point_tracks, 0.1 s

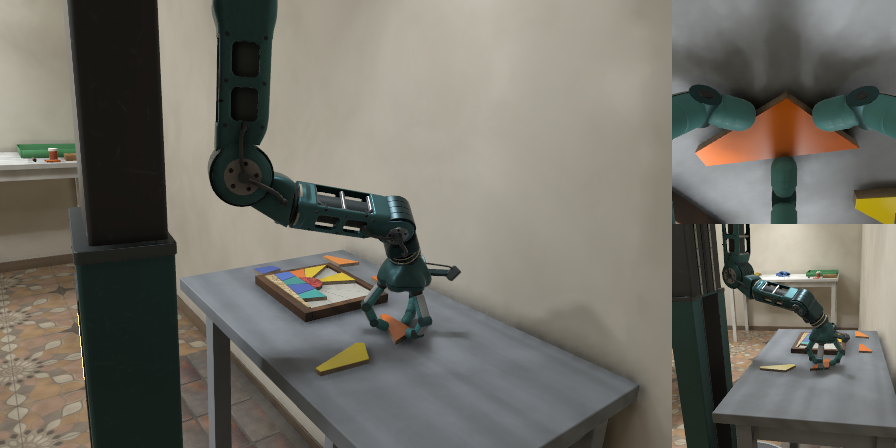R 122 203 941, -4 97 25, -50 20 -84, 41, tips 0 -29 137, 25 14 137, -25 15 137. Base. Camera 1230, 4 -97 -25
0: (403.6, 270.2, 0.911)
1: (405.0, 323.7, 0.967)
2: (392.5, 336.0, 0.915)
3: (0.000, -0.029, 0.137)
4: (0.025, 0.014, 0.137)
5: (-0.025, 0.015, 0.137)
base: (0.000, 0.000, 0.000)

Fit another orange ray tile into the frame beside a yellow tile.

0: (403.7, 269.5, 0.911)
1: (403.7, 324.4, 0.960)
2: (394.2, 333.7, 0.921)
3: (0.000, -0.025, 0.135)
4: (0.020, 0.011, 0.134)
5: (-0.020, 0.012, 0.134)
